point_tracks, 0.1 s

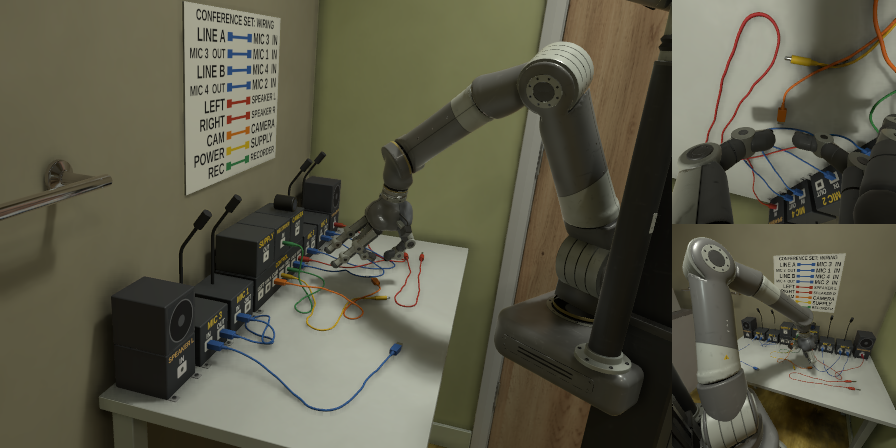R 108 87 1398, -15 86 49, -95 1 -31, 20, tips 0 -23 157, 30 125 157, 0 20 160, -30 124 157. Camera 574, 7 -95 -30
0: (387.9, 216.5, 1.339)
1: (385.6, 257.6, 1.404)
2: (370.9, 258.1, 1.392)
3: (0.000, -0.023, 0.157)
4: (0.030, 0.125, 0.157)
5: (0.000, 0.020, 0.160)
6: (-0.030, 0.124, 0.157)

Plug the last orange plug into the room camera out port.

0: (387.8, 216.9, 1.339)
1: (385.6, 258.1, 1.404)
2: (370.8, 258.5, 1.392)
3: (0.000, -0.023, 0.158)
5: (0.000, 0.021, 0.160)
6: (-0.030, 0.125, 0.156)
